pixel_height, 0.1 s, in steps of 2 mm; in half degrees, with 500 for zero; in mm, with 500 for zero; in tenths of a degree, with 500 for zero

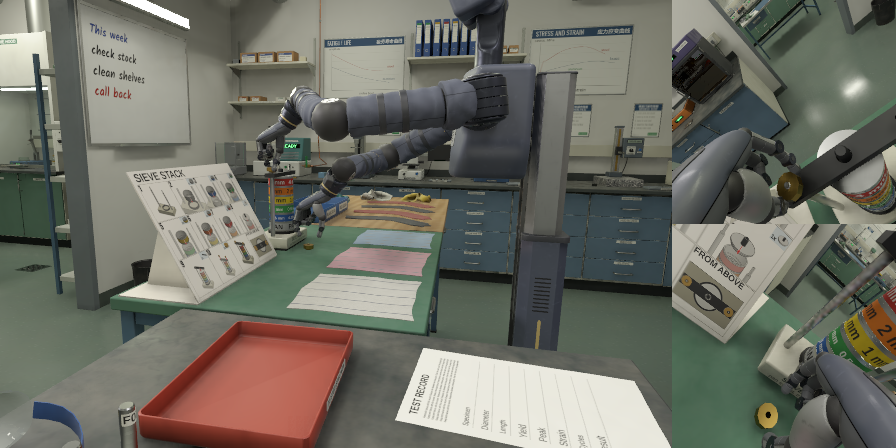R -80 278 1381, 0 100 0, -97 0 26, 31, tips 15 15 124, 15 78 125, 6 44 75, -10 40 66, -21 39 59. L -191 78 1385, 0 100 0, 97 0 -26, 5, tips -1 -34 124, 31 -62 126, 6 -45 70, -10 -42 62, -22 -41 56. Base. Camera 1150, 0 18 98, 100 -1 0

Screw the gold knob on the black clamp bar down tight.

R308232436t500500500i500500500m500500500r499500500l500500500 L271166536500500500504t498504500i503498500m500500500l500500500 B500500500
